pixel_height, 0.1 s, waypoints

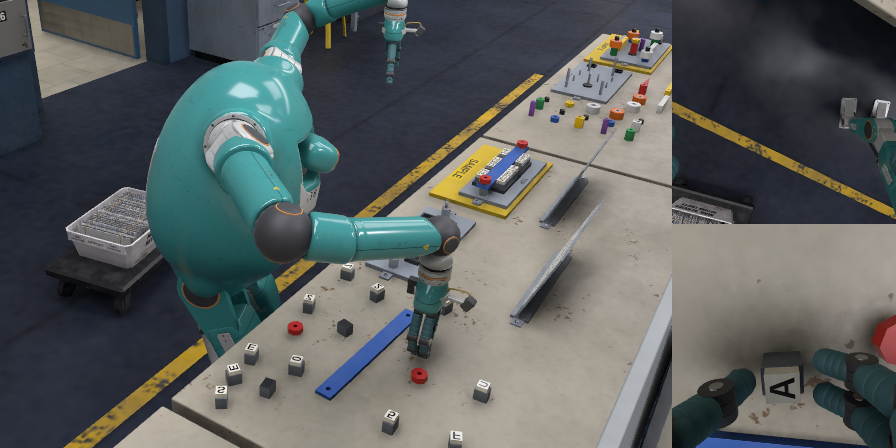R 210 925 1145, -1 100 -1, -43 -1 -90, 35, tips 0 -26 146, 12 26 147, -12 26 147. L 183 706 2051, 1 100 0, -11 0 -99, 126, tips 0 75 145, 12 -74 147, -12 -74 147. Base. Camera 954, 2 51 86, 100 -4 0

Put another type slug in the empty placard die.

R424340029500499500499t500501500i500500500m500499501 L390070248 B500500500
